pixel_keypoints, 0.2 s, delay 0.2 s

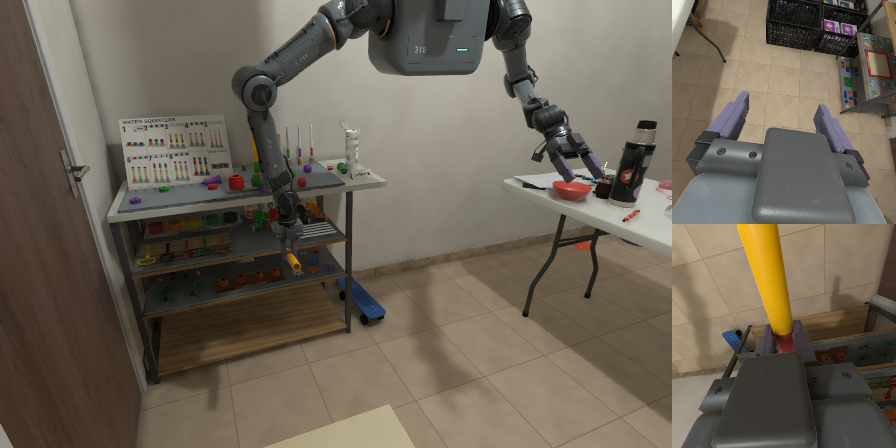R -160 107 1277, 1 92 40, -94 14 -30, 26. L 691 -136 1031, 24 87 -43, -95 13 -27, 94. Base. Camera 1326, 0 -91 -41

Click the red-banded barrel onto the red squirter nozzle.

R440472520448520507444523508 L724376500 B500500500
